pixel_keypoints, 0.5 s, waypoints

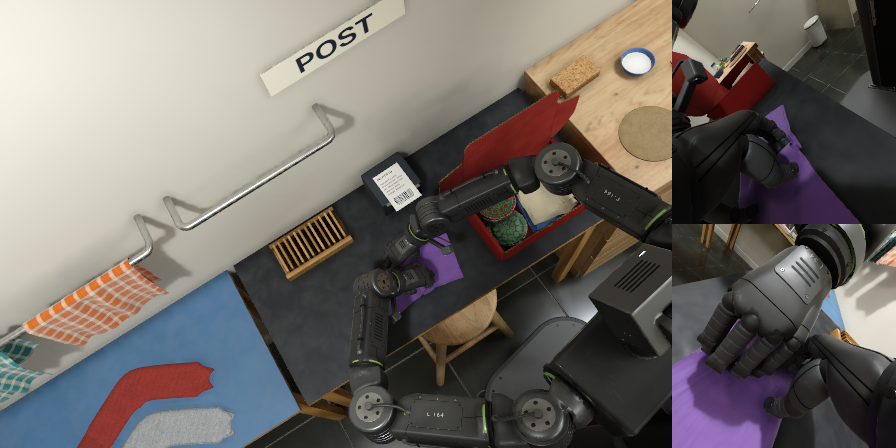R 176 100 1544, 18 35 92, -87 49 -2, 43, tips 12 11 104, 17 66 105, 3 67 105, -11 64 102, -23 66 92. L 210 161 1514, 21 33 92, -86 50 2, 23, tips 13 -24 103, 18 -60 105, 4 -61 105, -10 -58 102, -23 -60 92. Base. Camera 1502, -19 -34 -92

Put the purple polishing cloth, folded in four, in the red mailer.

R563535502573551502562561502t501517498i500488499m500490499r500491500l500491500 L578577502571604502592585502t499514502i500493501m500495501r500494500l500494500 B500500500
